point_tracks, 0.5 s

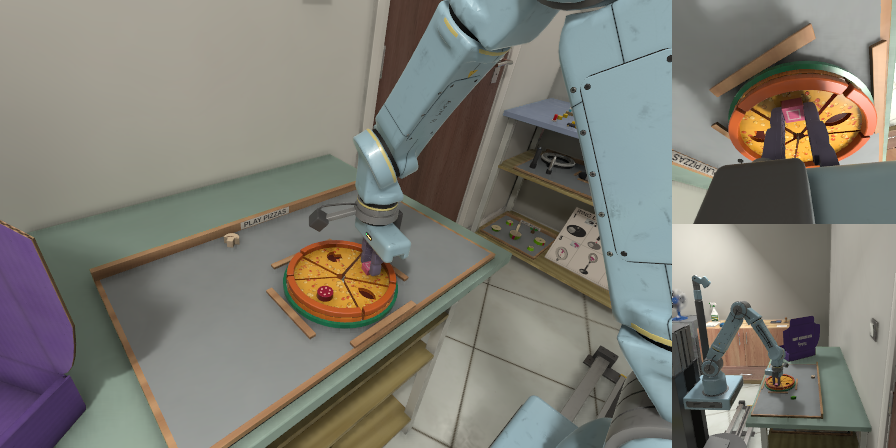R 55 60 631, -8 83 55, 40 53 -75, 20. Base. Camera 1240, 8 -83 -55
0: (376.9, 197.2, 0.565)
1: (361.8, 251.1, 0.646)
2: (372.7, 265.2, 0.616)
base: (0.000, 0.000, 0.000)

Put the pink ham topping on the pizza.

0: (376.7, 198.9, 0.567)
1: (359.7, 250.2, 0.653)
2: (374.6, 269.2, 0.612)
